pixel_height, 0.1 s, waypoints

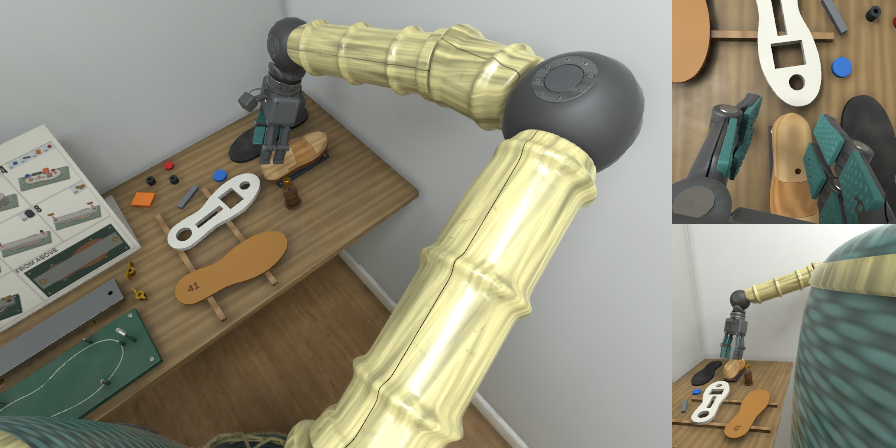R -188 627 607, -36 92 -14, -34 1 94, 52. Base. Camera 755, -6 84 54, 100 7 0

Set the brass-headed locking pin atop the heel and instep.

R270146136500510499491 B500500501
